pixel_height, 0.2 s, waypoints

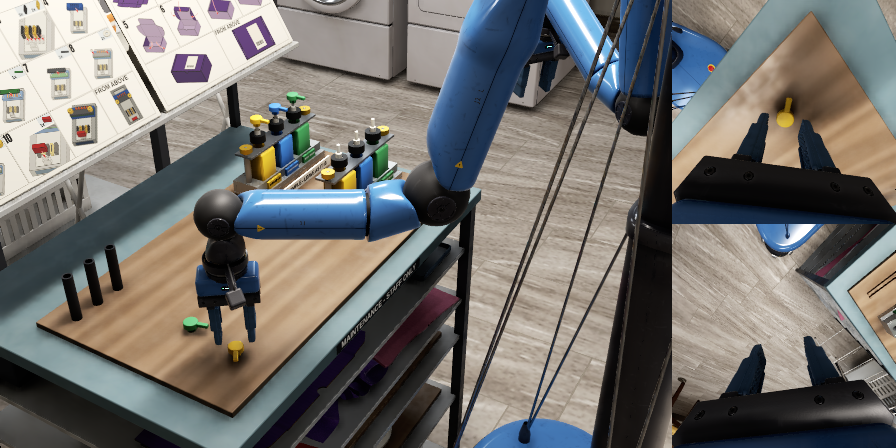R 387 736 1669, -6 99 15, -92 1 -40, 53. L -188 885 1073, 1 100 0, -100 1 -8, 42. Base. Camera 941, -2 54 84, 100 3 0

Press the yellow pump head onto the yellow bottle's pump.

R531086205501499500500 L234335051499499500500 B500500500
